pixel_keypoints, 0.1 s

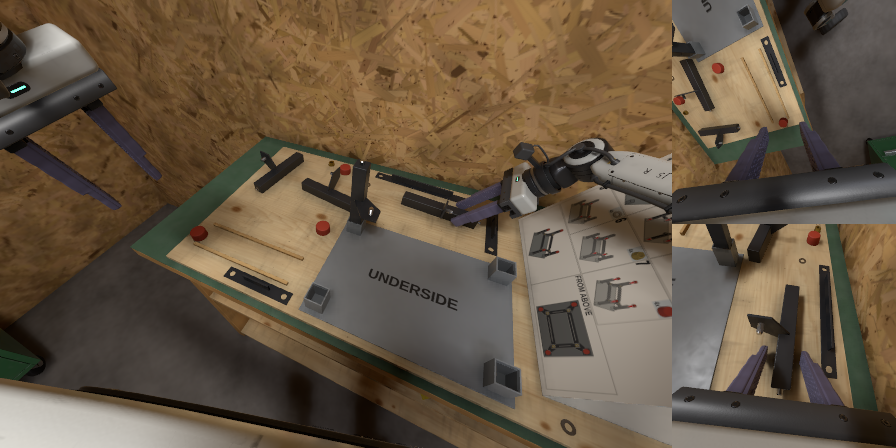R 328 -29 647, -50 33 80, 48 -66 58, 56. L -290 -56 344, -4 45 89, -60 70 -38, 54. Base. Head 9 49. Camera 507, 0 -66 -75

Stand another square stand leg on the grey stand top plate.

R670453500620488518623476483 B500500500
